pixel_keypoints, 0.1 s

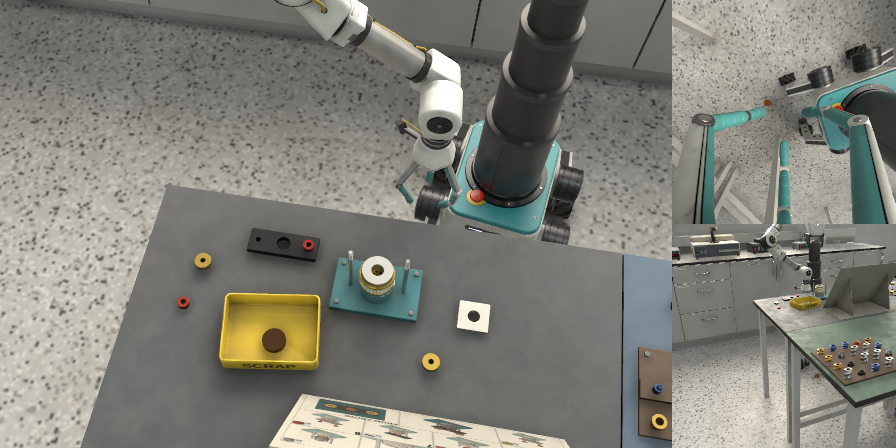R 193 -64 1716, 1 49 87, 94 -30 16, 62, tips 0 -37 199, 32 19 199, -32 19 199. Base. Camera 2065, -1 -49 -87

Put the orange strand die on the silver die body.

R595408502573462503605447502t500500500i500500500m500500500 B500500500
